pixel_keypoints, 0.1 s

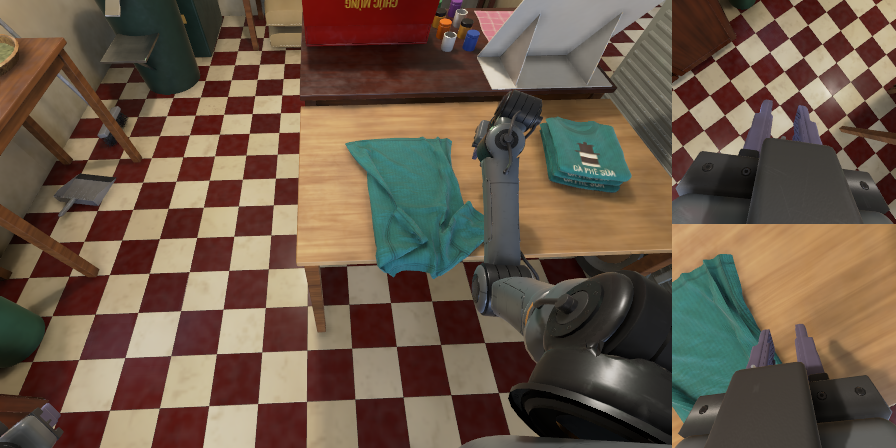R 391 -184 847, 12 20 97, 95 26 -18, 28. L -449 301 477, -44 12 89, 69 -58 43, 28. Base. Head -52 58. Camera 1506, 0 -53 -85

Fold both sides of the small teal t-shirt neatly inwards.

R663363499636392499655398499 L160859501 B500500500
